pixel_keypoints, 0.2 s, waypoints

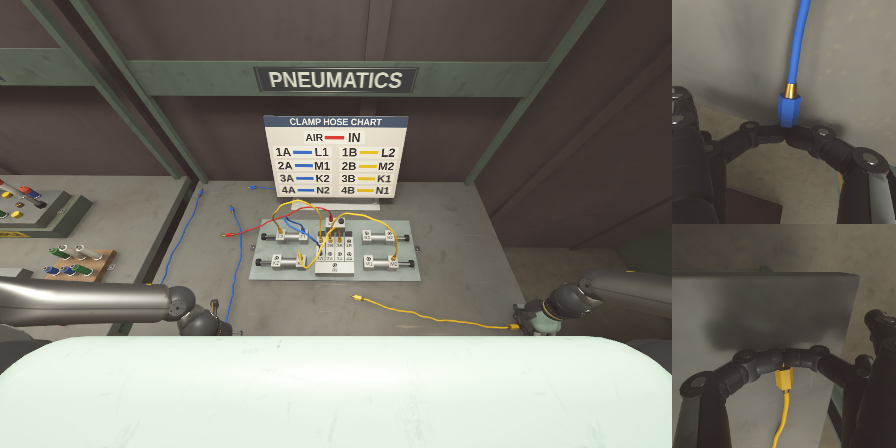R 611 342 743, 1 66 75, 8 75 -66, 0, tips 0 -10 129, 23 78 145, 0 7 130, -23 77 145. L -359 372 718, -15 56 81, 97 -6 22, 0, tips 0 10 128, 23 -87 141, 0 -5 130, -23 -78 145. Base. Head 0 57. Camera 818, 0 -54 -84

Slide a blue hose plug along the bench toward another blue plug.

R707633500679645504685659495t500517488i500501500m500472474r500501500 L350653512367662510361664511t500483487i500497498m500526477r500500500 B500500500
